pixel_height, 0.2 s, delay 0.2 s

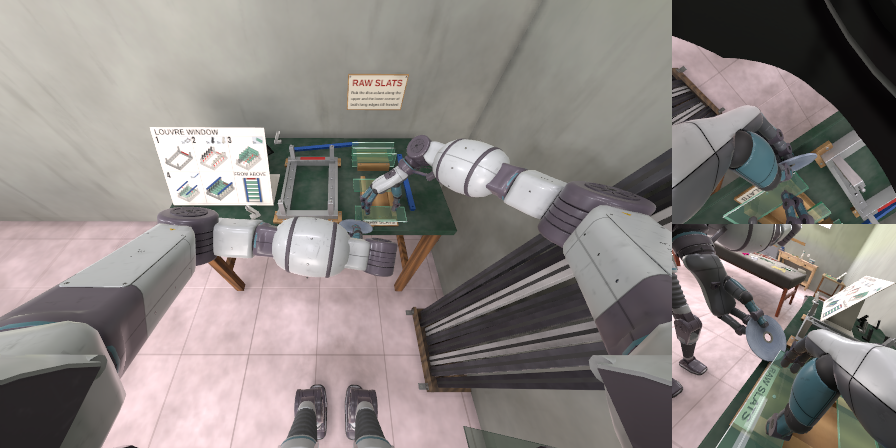R 177 676 563, -1 98 -19, -100 -3 -9, 87, tips 20 4 153, 33 111 155, 9 111 154. L 71 663 444, -3 25 97, 7 -97 25, 1, tips 20 -46 153, 34 -64 154, 10 -70 154. Base. Head 0 54. Camera 726, 0 81 58, 100 0 0

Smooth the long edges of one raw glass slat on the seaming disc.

R380213023497498501499t494503500i500500500m500504502 L364229062502498501499t504472489i498508497m497521488 B500500500
